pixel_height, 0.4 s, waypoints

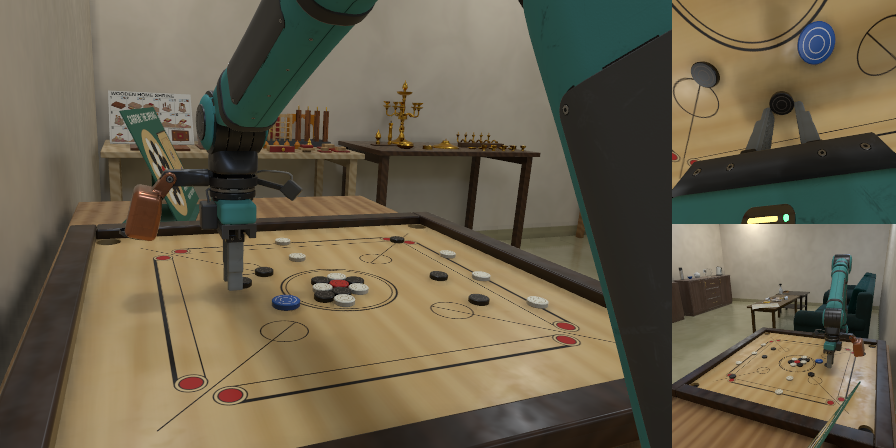R -139 259 715, 0 100 0, 34 0 -94, 30. Base. Camera 289, 1 23 97, 100 -5 0

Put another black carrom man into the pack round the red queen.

R288269031501525500498 B500500500
